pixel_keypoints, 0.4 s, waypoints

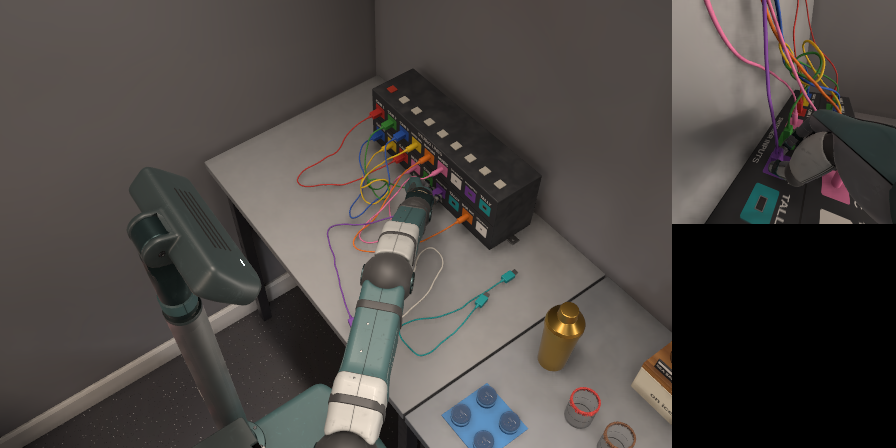R 259 -79 1882, 70 4 71, -53 -65 55, 3, tips 17 36 124, 16 64 126, 7 45 63. Base. Camera 1497, -6 -62 -78

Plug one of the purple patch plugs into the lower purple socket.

R568447500601458499593447502t498489501i500505499m500498509 B500500499
